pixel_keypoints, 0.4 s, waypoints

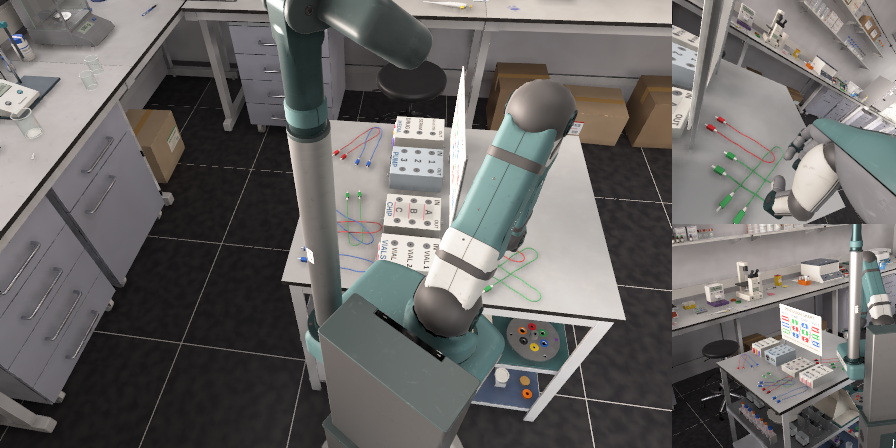R 432 60 1234, -2 55 84, 74 -56 38, 16, tips 17 25 106, 17 68 108, 6 44 74. Base. Camera 1173, -5 -65 -76

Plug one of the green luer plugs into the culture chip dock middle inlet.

R659534566656584547659568552t500500500i500500500m500500501 B500500500
